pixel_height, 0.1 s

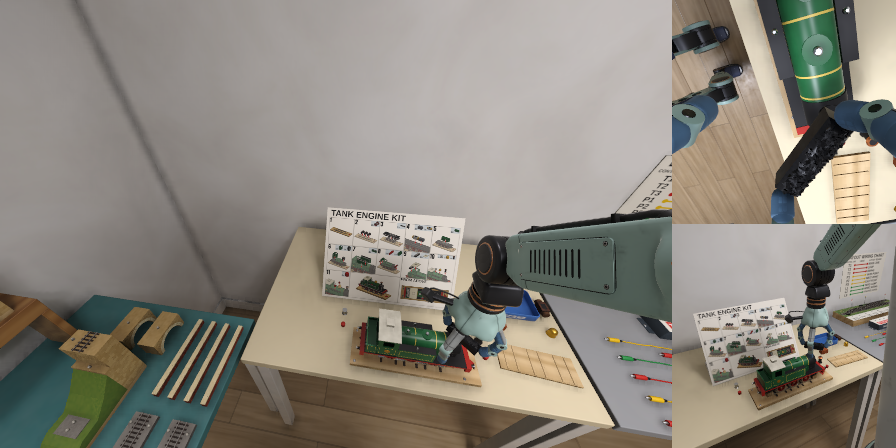R 263 525 252, 1 100 0, 81 -1 58, 84, tips 0 -56 146, 41 22 147, -42 23 147. Base. Camera 716, 0 63 78, 100 0 0

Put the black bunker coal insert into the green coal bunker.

R434330200500522501485i493499499m507499499
